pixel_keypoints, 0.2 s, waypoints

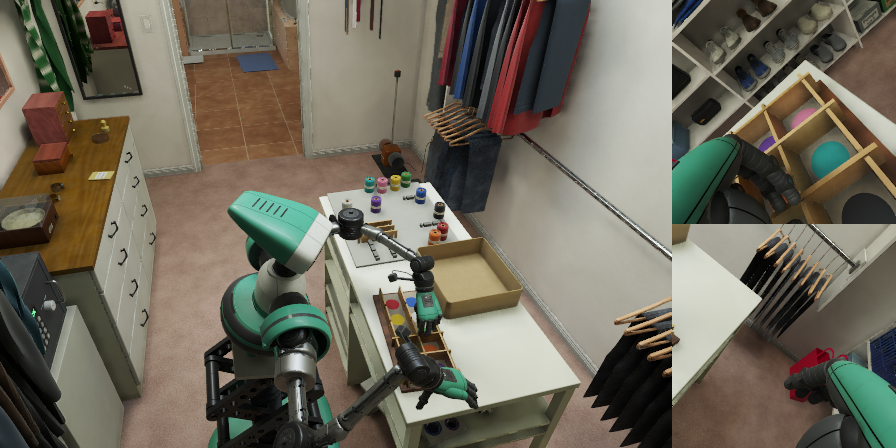R 254 415 1127, 0 80 60, 97 -14 19, 96, tips 15 -12 123, 21 106 124, 4 106 125, -13 107 122, -28 104 102. L 280 346 1575, 1 78 63, -15 -62 77, 11, tips 15 -33 124, 23 -57 125, 6 -60 125, -10 -40 66, -21 -39 59. Base. Camera 1293, 0 -80 -60

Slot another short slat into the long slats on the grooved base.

R614713501584768501629752501 L587616498582645501586659496t500500500i501492502m500499501r500500500l500500500 B500500500
